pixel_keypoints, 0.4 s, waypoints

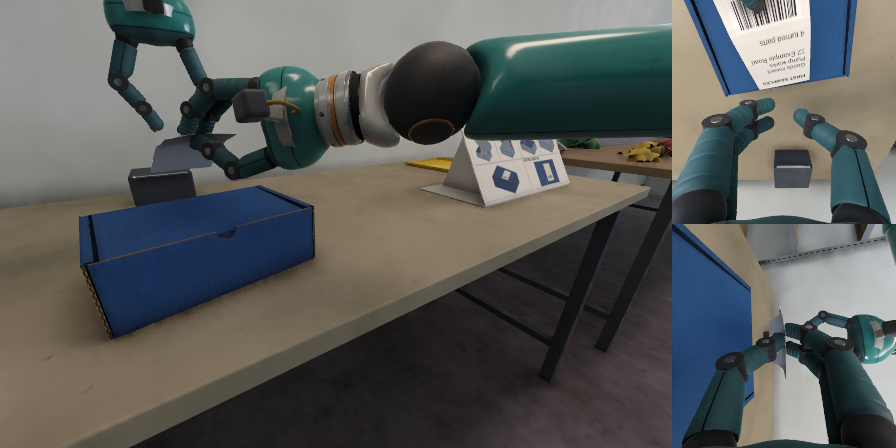R -146 -95 298, -94 3 34, -12 -96 -25, 0, tips 0 -5 144, 12 7 146, -12 5 146. L -221 -142 371, -1 93 37, -87 17 -45, 20, tips 0 19 145, 12 -18 147, -12 -18 146. Base. Head 0 22. Camera 977, 0 -93 -37

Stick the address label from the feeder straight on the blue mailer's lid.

R457376514368420529364394533t500522486i500482491m500482491 L317202512t500500500i500500499m500500500 B500500500
